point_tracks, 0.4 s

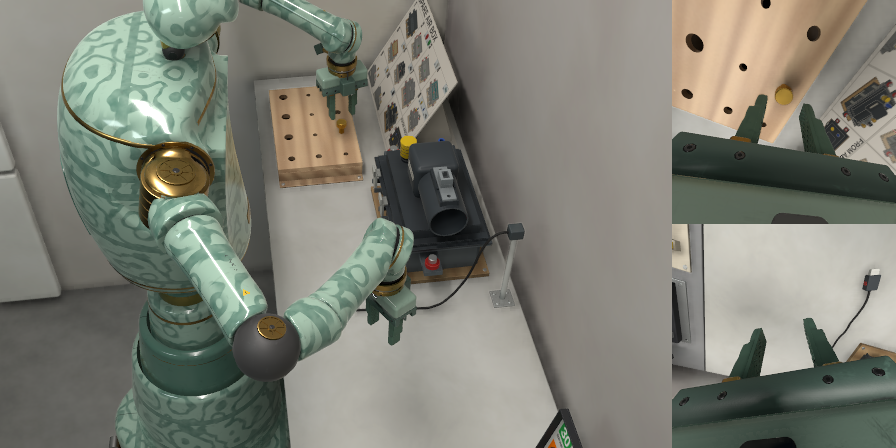R 84 181 1518, 2 70 71, -61 -56 57, 46. L 14 -268 2057, 1 70 72, 93 -27 25, 40. Base. Camera 1397, -1 -70 -72
0: (384.1, 281.6, 1.433)
1: (394.8, 338.3, 1.500)
2: (370.7, 314.7, 1.537)
10: (340.9, 68.4, 1.972)
11: (352.6, 107.2, 2.065)
12: (329.3, 113.1, 2.050)
base: (0.000, 0.000, 0.000)

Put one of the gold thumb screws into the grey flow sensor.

0: (384.4, 281.9, 1.433)
1: (395.1, 338.6, 1.500)
2: (371.0, 315.0, 1.537)
10: (340.6, 69.9, 1.976)
11: (352.3, 108.4, 2.069)
12: (329.0, 114.4, 2.054)
